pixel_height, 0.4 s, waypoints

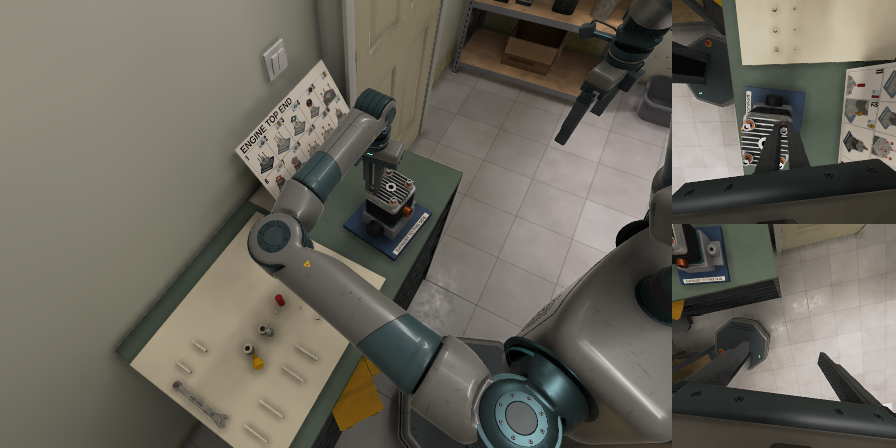R 525 661 648, 0 100 0, 79 0 62, 128. L 46 798 593, 1 100 0, -91 0 42, 12. Base. Camera 988, -6 86 52, 100 6 0

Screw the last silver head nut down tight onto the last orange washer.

R579123327 L372185190499462501515 B500500500
